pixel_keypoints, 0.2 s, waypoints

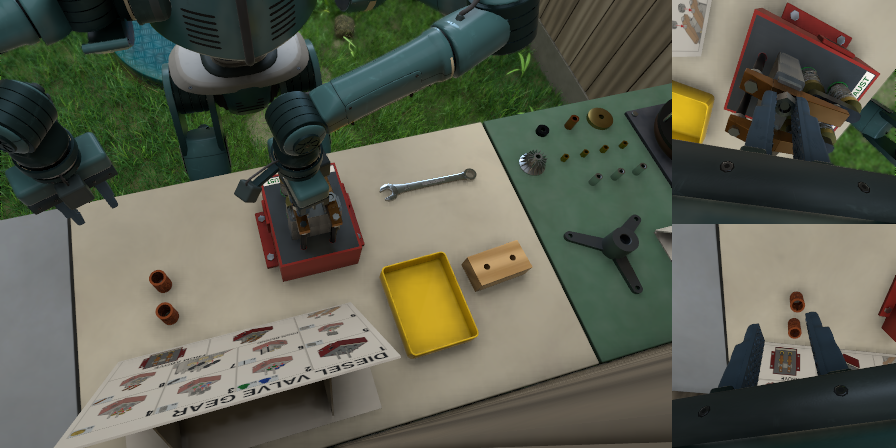R -353 -24 702, -6 43 90, 81 -50 29, 40. L -59 -35 780, -5 42 90, -46 -82 36, 16. Base. Camera 881, 5 -43 -90

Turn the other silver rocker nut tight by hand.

R220408500 L460409500462458499462480500
